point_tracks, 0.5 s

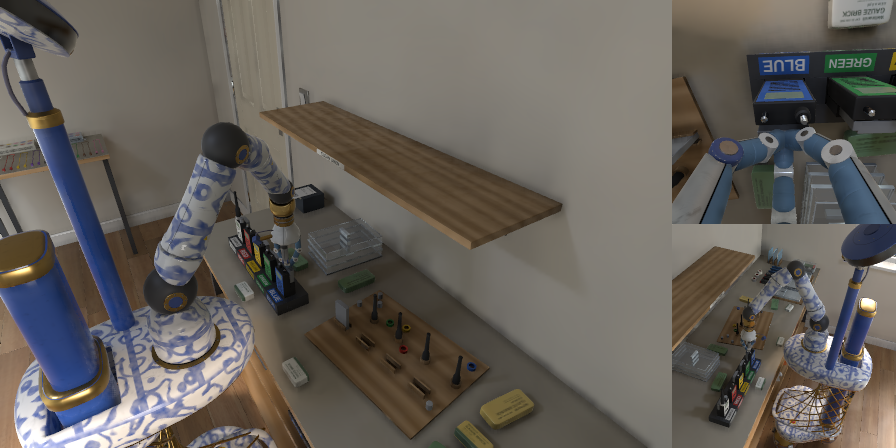R -149 122 1296, 2 86 52, 2 -52 86, 0, tips 0 -5 145, 4 3 146, -5 3 146. Base. Camera 915, -2 -86 -51
0: (284.1, 229.4, 1.234)
1: (286.9, 264.0, 1.287)
2: (287.6, 260.1, 1.305)
3: (0.000, -0.005, 0.145)
4: (0.004, 0.003, 0.146)
5: (-0.005, 0.003, 0.146)
base: (0.000, 0.000, 0.000)

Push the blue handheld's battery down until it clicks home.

0: (284.7, 234.6, 1.243)
1: (286.3, 275.4, 1.268)
2: (289.4, 258.6, 1.342)
3: (0.000, 0.035, 0.107)
4: (-0.039, -0.023, 0.083)
5: (0.038, -0.022, 0.083)
